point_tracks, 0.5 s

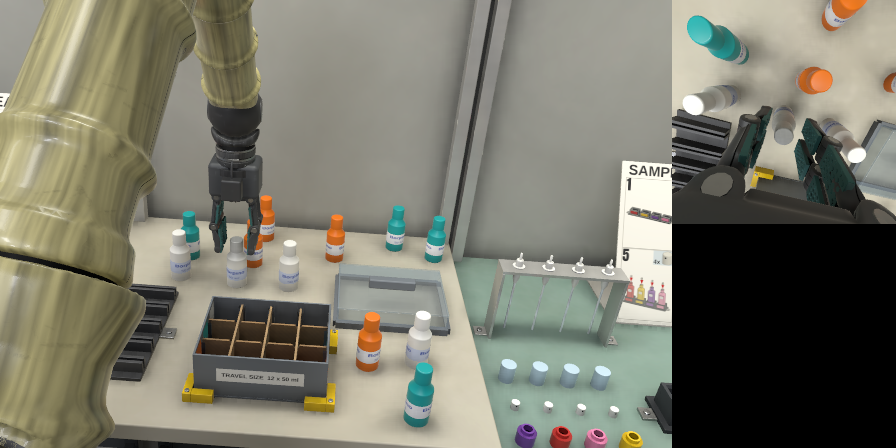R -171 24 1086, -7 88 48, 100 8 0, 42. Camera 639, 7 -88 -47
0: (235.0, 173.2, 1.029)
1: (217.8, 235.5, 1.086)
2: (253.6, 238.3, 1.086)

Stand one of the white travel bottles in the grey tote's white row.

0: (235.0, 173.9, 1.029)
1: (229.9, 237.1, 1.086)
2: (241.5, 238.0, 1.086)
